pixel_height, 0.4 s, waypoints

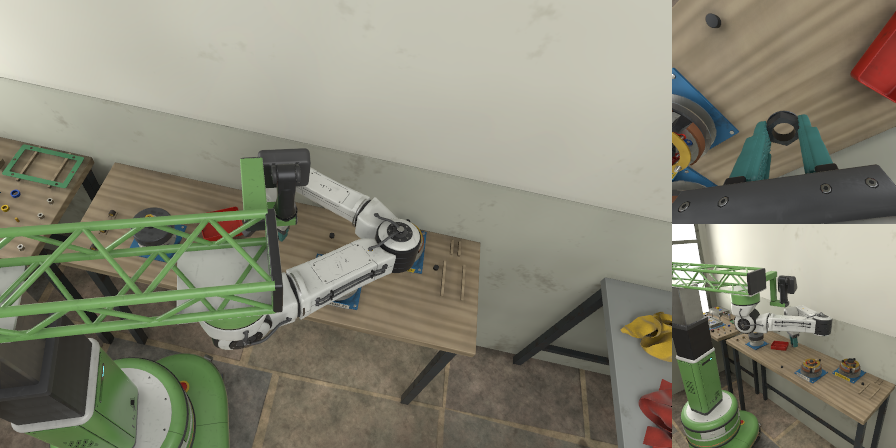R -48 1200 729, 6 99 10, -84 0 55, 33. Base. Camera 1313, 8 84 54, 100 -10 0

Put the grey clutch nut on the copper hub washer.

R320251123500491500487 B500500500
